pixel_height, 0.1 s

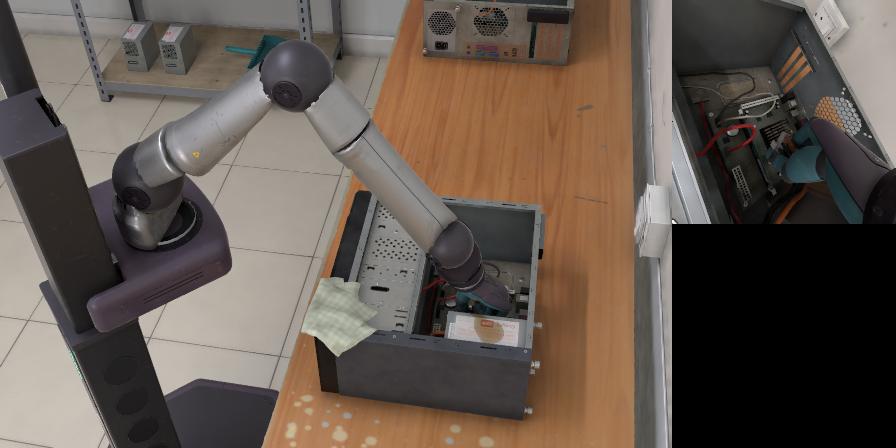R 156 1187 978, -24 97 -10, 90 26 34, 0, tips 37 46 120, 18 43 119, 6 45 63, -10 41 59, -21 40 54. Camera 1252, -5 69 72, 100 7 0

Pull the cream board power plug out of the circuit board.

R471322066500500500513t480479505i496525506m500499510r500500506l499499503
